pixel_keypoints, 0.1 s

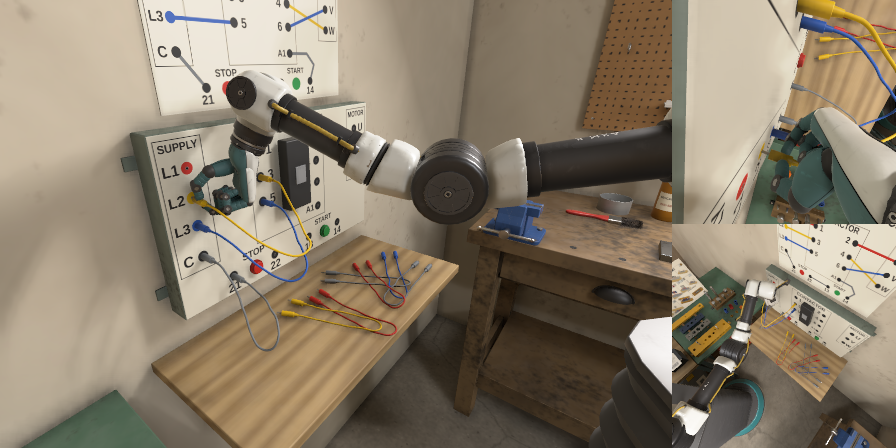R -243 -32 637, -83 55 -13, 33 66 67, 1, tips 18 35 107, 19 56 109, 7 45 62, -10 43 56, -22 42 51. Base. Camera 549, -2 -91 -41

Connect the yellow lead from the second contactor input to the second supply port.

R419415505358464508363472502t501515491i503484490m500500500r500500500l501499500
